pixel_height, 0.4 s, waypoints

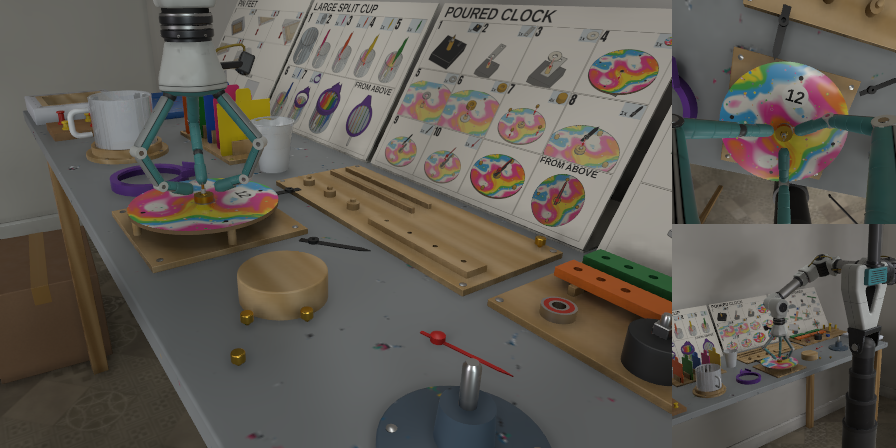R -170 254 662, 0 100 0, 29 0 -96, 31, tips 0 -22 167, 19 11 168, -19 11 167. Camera 284, 0 39 92, 100 0 0

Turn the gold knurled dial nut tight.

R205214014500500500501t500500500i500499500m500500500
